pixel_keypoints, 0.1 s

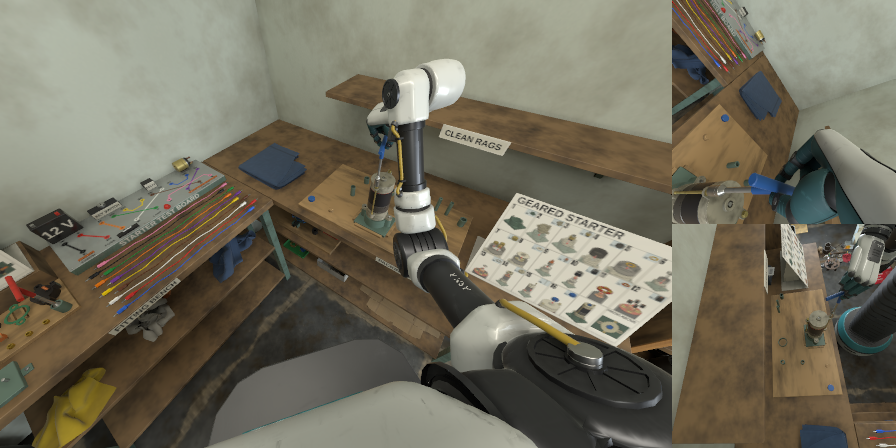R 127 -220 609, 21 33 92, -78 -51 36, 2, tips 15 33 124, 17 55 126, 7 45 63, -10 42 56, -22 42 51. Base. Head -15 50. Camera 724, 0 -64 -77

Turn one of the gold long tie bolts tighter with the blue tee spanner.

R545325499548379502544377497t501509498i501491496m500499500r500500500l500500500 B500500500 E500500
